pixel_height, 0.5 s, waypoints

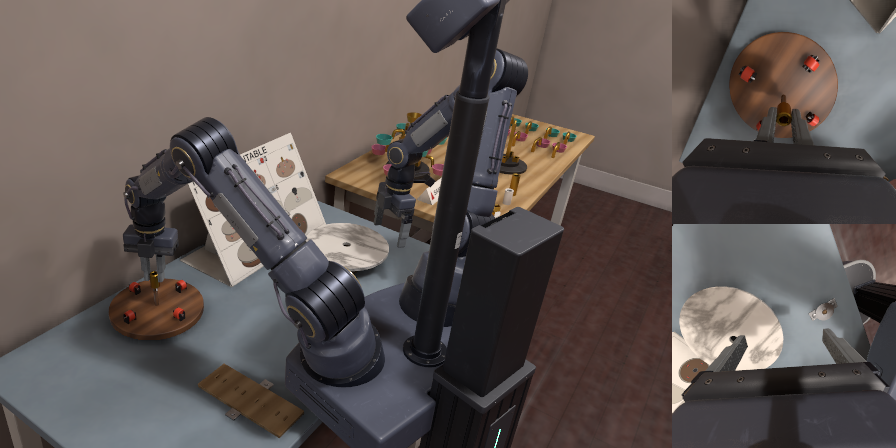R 198 820 1389, -6 100 -4, 45 -1 -90, 110. L -365 855 1182, 0 100 0, 100 0 -6, 21. Base. Camera 963, 4 50 86, 100 -7 0

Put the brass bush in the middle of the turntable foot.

R389230143 L153276105500501500479 B500500500
